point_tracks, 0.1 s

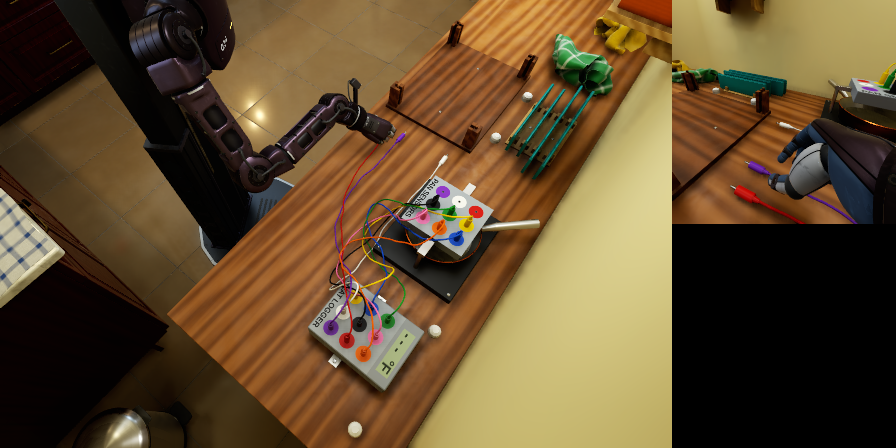R 143 -268 1111, 36 -5 93, 83 47 -29, 8, tips 12 24 104, 13 53 105, 5 37 62, -8 34 56, -17 33 50. Base. Camera 942, -2 -46 -89
0: (374.3, 120.5, 0.999)
1: (381.2, 126.7, 1.115)
2: (389.9, 130.7, 1.107)
3: (0.012, 0.024, 0.104)
4: (0.013, 0.053, 0.105)
5: (0.005, 0.037, 0.062)
6: (-0.008, 0.034, 0.056)
7: (-0.017, 0.033, 0.050)
base: (0.000, 0.000, 0.000)

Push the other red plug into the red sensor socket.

0: (368.6, 123.4, 1.025)
1: (377.1, 126.5, 1.139)
2: (385.4, 130.8, 1.131)
4: (0.013, 0.054, 0.105)
5: (0.005, 0.036, 0.062)
6: (-0.008, 0.034, 0.055)
